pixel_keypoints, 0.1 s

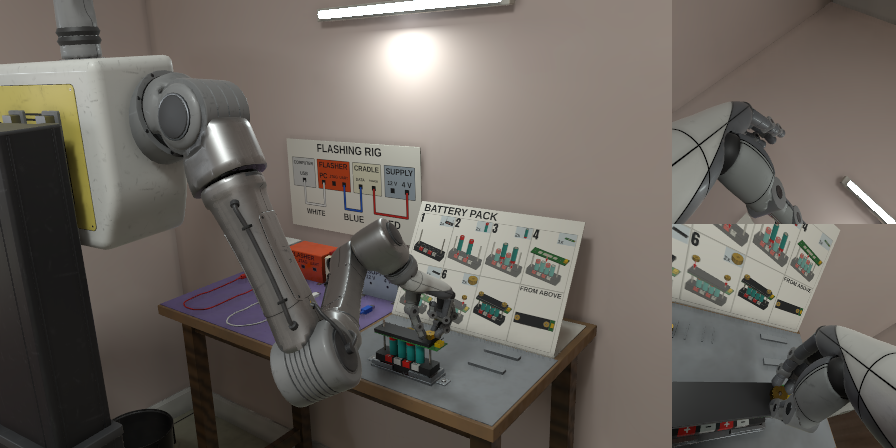R 187 213 1269, 5 96 28, 95 -13 27, 13, tips 16 35 133, 26 65 135, 7 65 135, -11 46 60. L -427 -362 1582, 91 -31 28, 41 56 -72, 104, tips 9 10 133, 25 -112 135, 7 -113 135, -11 -113 131. Base. Camera 662, -6 -96 -27

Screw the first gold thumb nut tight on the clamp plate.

R590573501586657505597656496t501512497i499495498m500496498r500500500 L281300500334297500323268500 B500500500
